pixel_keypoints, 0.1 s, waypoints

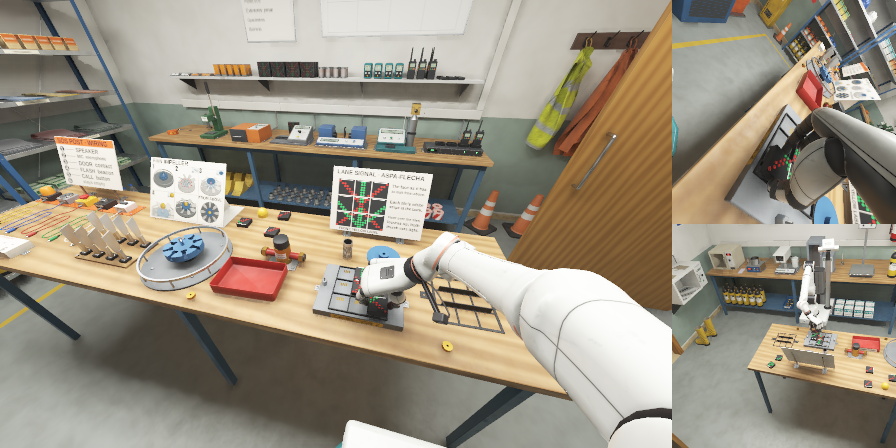R 127 240 676, 10 64 76, -98 -8 19, 31, tips 21 31 176, 21 102 178, 9 64 89, -14 60 79, -31 59 72. Base. Camera 655, 0 -81 -59

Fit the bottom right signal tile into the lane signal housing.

R544595496546618507534615501t501515498i502485497m500500500r500500500l501500501 B499500500
